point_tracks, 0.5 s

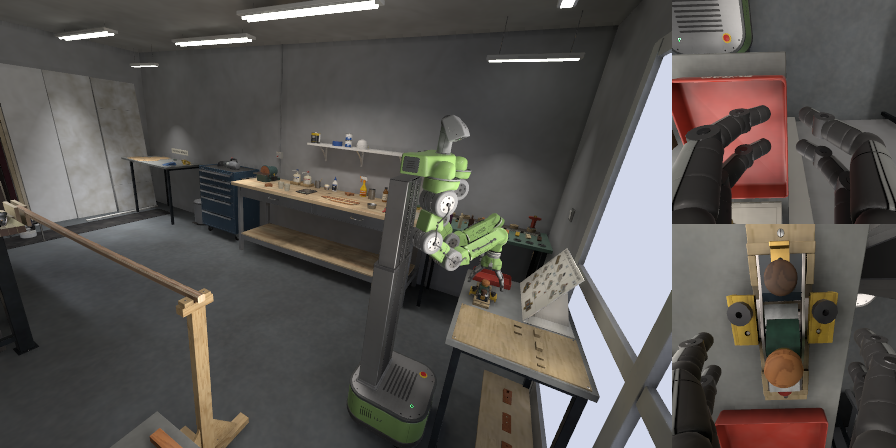R 759 299 1504, -8 94 32, -86 -23 45, 126, tips 18 -74 147, 18 74 147, -18 74 146, -18 -74 146. L 883 223 1765, -8 94 32, 54 -23 81, 26, tips 18 21 146, 18 -21 147, -18 -21 147, -18 21 147. Base. Camera 766, 8 -94 -32
0: (490.5, 260.6, 1.466)
1: (500.6, 286.6, 1.472)
2: (469.2, 277.5, 1.537)
3: (0.018, -0.074, 0.147)
4: (0.018, 0.074, 0.147)
5: (-0.018, 0.074, 0.146)
6: (-0.018, -0.074, 0.146)
10: (488.2, 241.9, 1.727)
11: (483.7, 259.2, 1.784)
12: (482.8, 261.8, 1.747)
13: (0.018, 0.021, 0.146)
14: (0.018, -0.021, 0.147)
15: (-0.018, -0.021, 0.147)
16: (-0.018, 0.021, 0.147)
base: (0.000, 0.000, 0.000)

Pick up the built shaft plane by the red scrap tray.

0: (489.6, 263.9, 1.473)
1: (499.6, 289.7, 1.478)
2: (468.5, 280.5, 1.544)
4: (0.018, 0.074, 0.146)
10: (486.5, 245.7, 1.731)
11: (482.2, 262.9, 1.788)
12: (481.1, 265.5, 1.751)
